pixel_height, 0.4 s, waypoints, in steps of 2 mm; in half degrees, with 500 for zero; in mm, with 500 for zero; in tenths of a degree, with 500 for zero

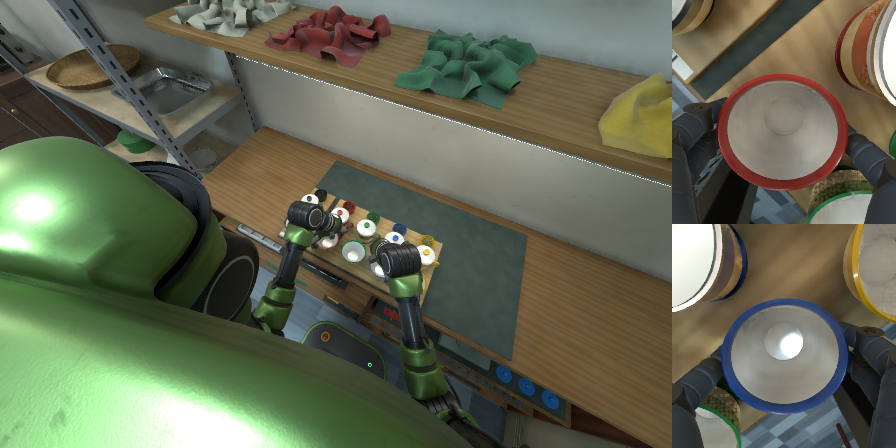R 157 730 267, 14 99 1, 42 -5 -91, 79, tips 0 -48 145, 12 47 146, -12 48 147. L -32 732 371, -7 99 8, 95 4 32, 78, tips 0 47 145, 12 -48 146, -12 -47 147. Base. Camera 1630, 0 86 51, 100 0 0

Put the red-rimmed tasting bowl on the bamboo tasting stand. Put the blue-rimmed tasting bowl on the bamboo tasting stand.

R391258488500500500519t500490500i500509500m500509500 L326233471500500500520t500510500i500491500m500491500 B500500500
